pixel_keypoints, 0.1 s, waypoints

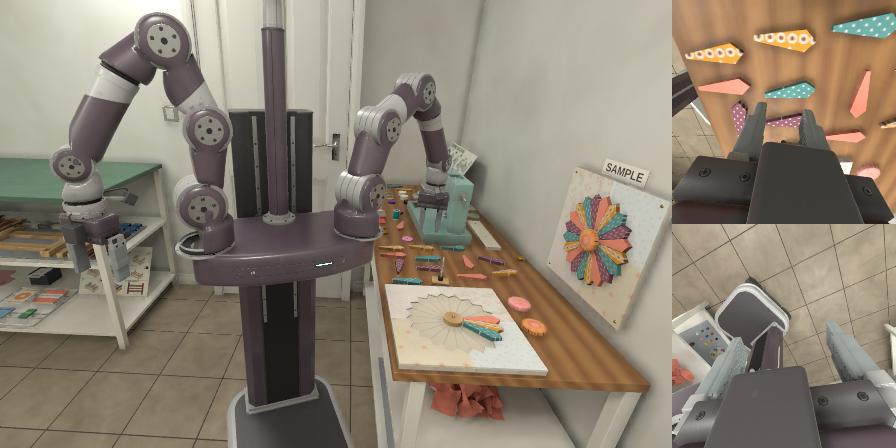R -486 94 728, -3 92 38, -96 -13 25, 94. L 316 9 1194, -4 92 38, 96 14 -24, 40. Base. Camera 576, 3 -92 -38

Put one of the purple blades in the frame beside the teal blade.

R254485503289572502247559502 L596452502600505501582501502 B426519500
